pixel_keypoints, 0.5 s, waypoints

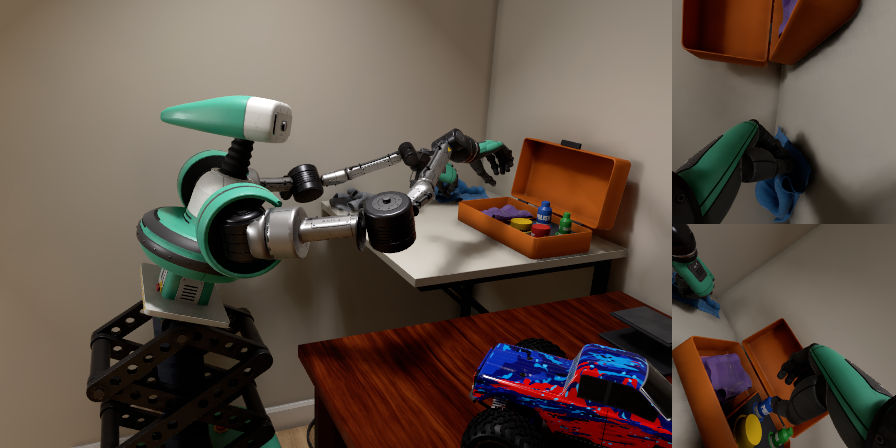R 413 -125 1460, 57 69 44, 47 -72 51, 26, tips 15 26 124, 21 67 125, 4 67 126, -12 68 121, -28 69 109. L 364 -101 1851, 21 54 81, -97 4 23, 0, tips 14 -43 126, 21 -51 126, 4 -48 126, -13 -47 122, -28 -49 109. Base. Camera 498, 1 -95 -31

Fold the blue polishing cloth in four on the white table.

R636375500654435501659420499t500500500m500500500r500500501l500499500 L607419500604453501615453499t500516499i501486500m500485499r500483500l500484501
